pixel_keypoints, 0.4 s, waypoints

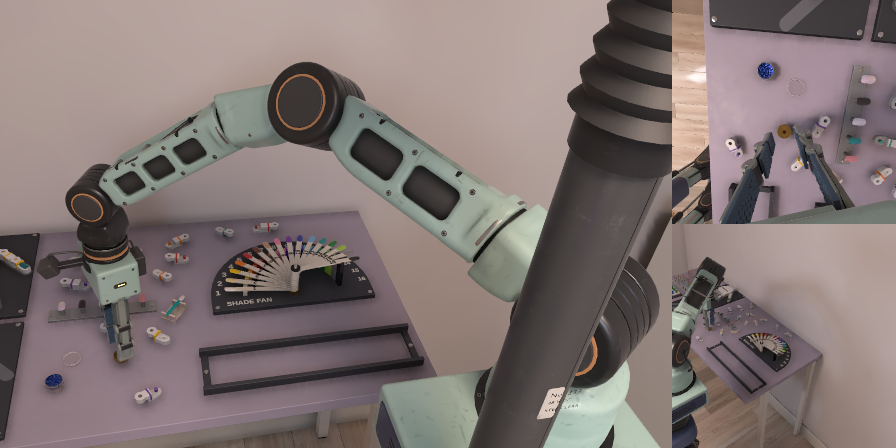R -351 187 1059, -9 81 58, -56 -52 64, 35. Base. Camera 1626, 9 -81 -58

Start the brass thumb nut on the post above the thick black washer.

R277606516291704515280671515
